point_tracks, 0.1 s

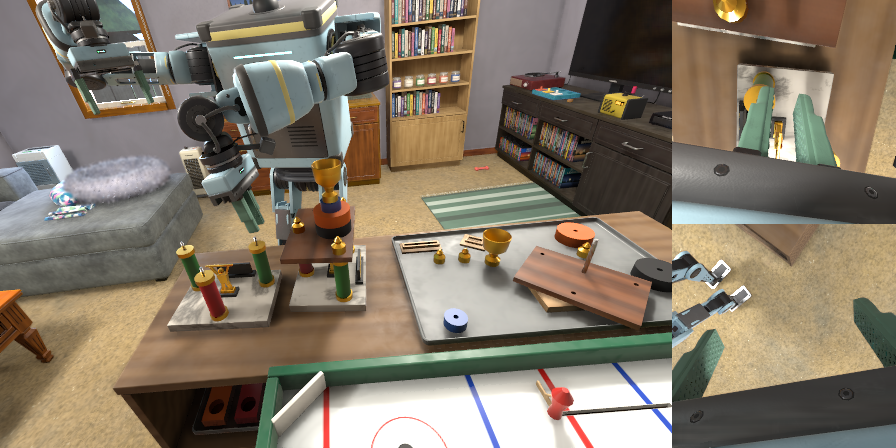R -506 -287 761, 28 90 34, -66 44 -61, 110. L -159 -3 626, 30 83 47, -15 53 -84, 18. Base. Camera 1301, -10 -85 -52
0: (95.4, 47.6, 0.721)
1: (150.1, 96.9, 0.801)
2: (91.8, 108.2, 0.722)
10: (225.6, 165.6, 0.570)
11: (250.3, 226.9, 0.610)
12: (257.4, 216.6, 0.642)
base: (0.000, 0.000, 0.000)

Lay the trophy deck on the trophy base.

0: (95.6, 47.5, 0.721)
1: (150.2, 96.8, 0.802)
2: (91.9, 108.1, 0.722)
10: (241.1, 153.6, 0.535)
11: (263.9, 221.7, 0.570)
12: (274.3, 207.8, 0.611)
